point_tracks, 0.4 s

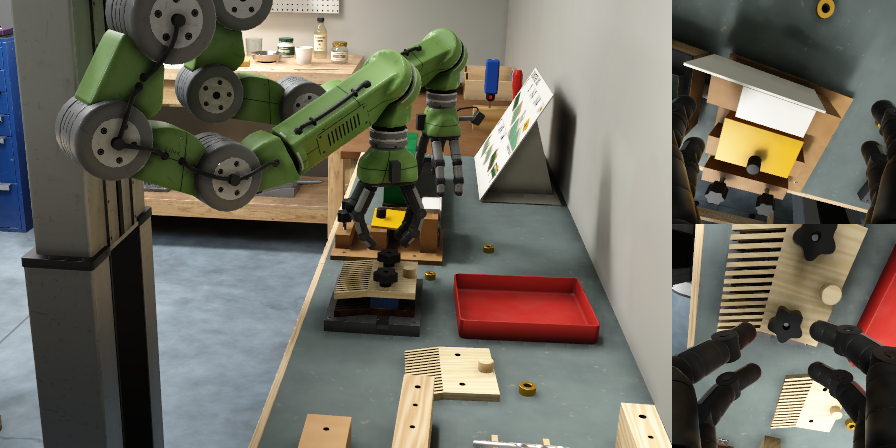R 80 19 1407, -1 95 32, 98 -5 19, 39, tips 18 -28 147, 18 27 147, -18 27 147, -18 -27 147. L 205 -90 1753, -1 95 32, 20 32 -93, 126, tips 18 74 147, 18 -74 147, -18 -74 147, -18 74 147. Base. Camera 620, 1 -95 -32
0: (386.7, 162.9, 1.368)
1: (366.6, 235.9, 1.401)
2: (402.1, 233.8, 1.413)
3: (0.018, -0.028, 0.147)
4: (0.018, 0.027, 0.147)
5: (-0.018, 0.027, 0.147)
6: (-0.018, -0.027, 0.147)
10: (439.5, 119.6, 1.714)
11: (448.4, 188.5, 1.685)
12: (425.9, 168.8, 1.821)
13: (0.018, 0.074, 0.147)
14: (0.018, -0.074, 0.147)
15: (-0.018, -0.074, 0.147)
16: (-0.018, 0.074, 0.147)
base: (0.000, 0.000, 0.000)

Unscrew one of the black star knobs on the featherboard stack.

0: (387.1, 171.9, 1.373)
1: (366.9, 244.5, 1.406)
2: (402.6, 242.3, 1.417)
4: (0.018, 0.028, 0.147)
5: (-0.018, 0.028, 0.147)
6: (-0.018, -0.028, 0.147)
10: (439.6, 119.7, 1.714)
11: (448.4, 188.6, 1.685)
12: (425.9, 168.9, 1.821)
